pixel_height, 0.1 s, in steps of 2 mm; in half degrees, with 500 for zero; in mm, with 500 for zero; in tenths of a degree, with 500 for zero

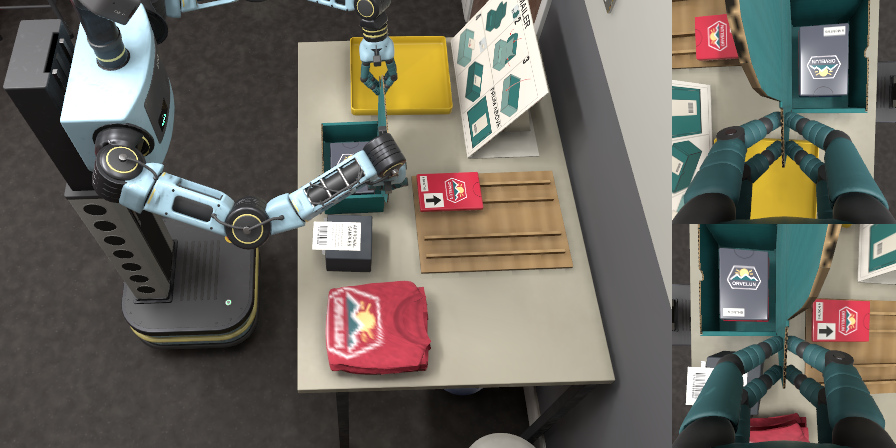R 93 1334 856, 9 93 35, 99 -11 5, 0, tips 19 -7 130, 19 8 130, -19 6 130, -19 -8 130. L 84 1334 1132, 10 94 -33, -99 10 -1, 0, tips 19 6 130, 19 -7 131, -19 -6 131, -19 7 131. Base. Camera 2328, -2 87 48, 100 2 0

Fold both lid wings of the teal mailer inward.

R386178497t500514493i500478488m500479488r500522488 L379084498500500500500t500487493i500523486m500521487r500476486 B500500500
